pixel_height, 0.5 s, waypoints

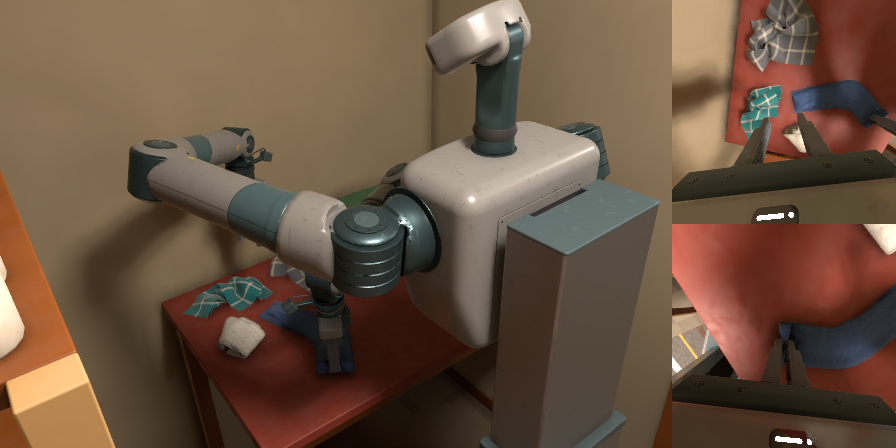R -73 958 1010, 0 100 5, -6 -5 100, 8. L -271 768 1279, 0 100 0, 83 0 -56, 49. Base. Camera 980, -4 50 86, 100 7 0

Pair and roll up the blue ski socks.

R333350048476500499495 L251237212 B500500500
